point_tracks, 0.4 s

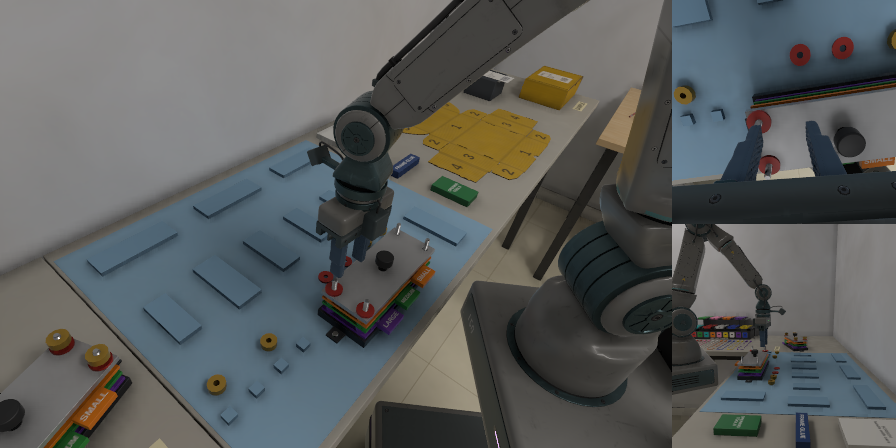R 19 56 617, -9 77 63, 68 -41 61, 40. Base. Camera 543, 9 -77 -63
0: (357.4, 196.3, 0.542)
1: (334.2, 268.9, 0.599)
2: (360.0, 250.5, 0.636)
base: (0.000, 0.000, 0.000)

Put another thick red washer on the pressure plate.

0: (333.1, 198.5, 0.620)
1: (314.7, 262.5, 0.677)
2: (339.0, 246.5, 0.714)
